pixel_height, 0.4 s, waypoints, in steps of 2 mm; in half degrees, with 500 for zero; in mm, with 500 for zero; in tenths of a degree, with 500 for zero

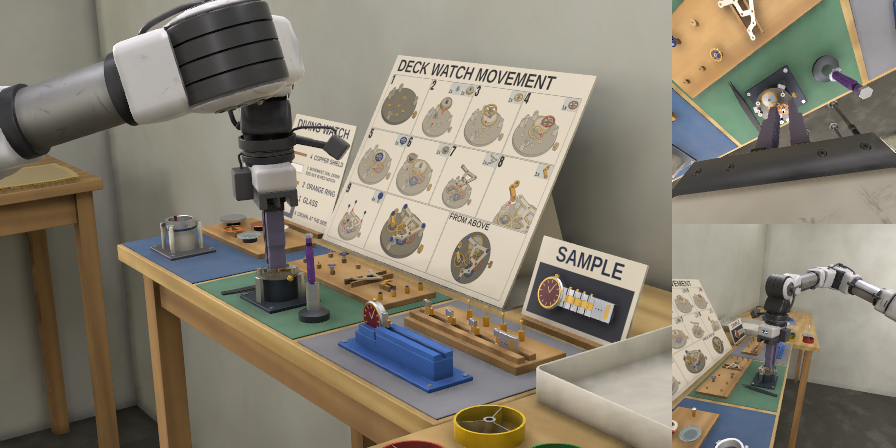R -94 377 1333, 0 100 0, 22 0 -98, 14. Base. Camera 1281, -1 25 97, 100 5 0

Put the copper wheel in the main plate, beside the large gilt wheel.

R275258450500499500495 B500500500
